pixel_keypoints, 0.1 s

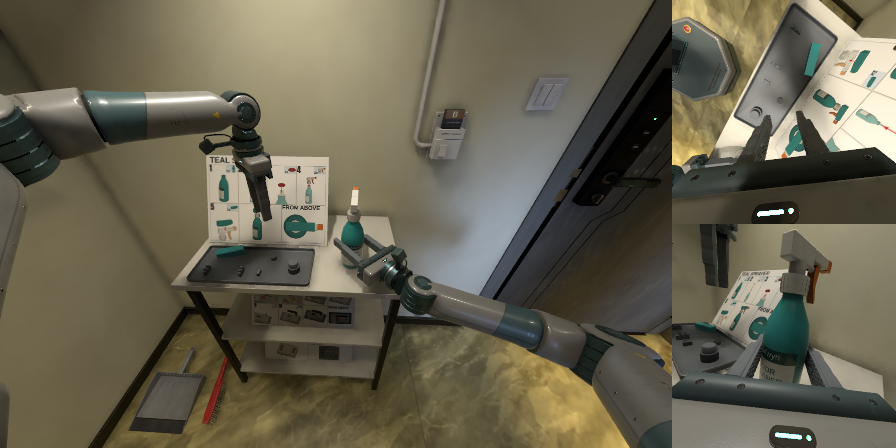R 35 42 686, -60 -47 65, 80 -35 49, 66. L -207 -35 632, 0 81 59, -62 -46 64, 46. Base. Head 3 35. Camera 1320, 0 -81 -58

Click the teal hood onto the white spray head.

R538552500500526503520512497 L399439546408487543412504539 B500500500
